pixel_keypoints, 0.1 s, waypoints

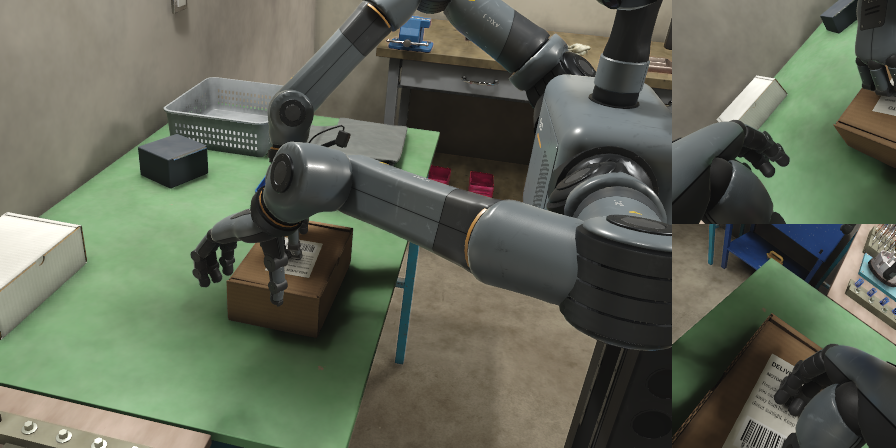R -67 28 1146, 10 70 70, -27 70 -66, 43, tips 17 16 124, 26 76 125, 6 75 124, -15 77 121. L -118 78 887, -5 87 48, 82 31 -47, 80, tips 17 2 123, 28 -95 125, 6 -95 125, -17 -95 121. Base. Camera 1548, 5 -87 -49

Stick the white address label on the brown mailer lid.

R450450506467504507455547504t500500500i500502500m500505502r500502500 L410466500439603502386566500t500500500i500501500m500500500r500499501 B500500500
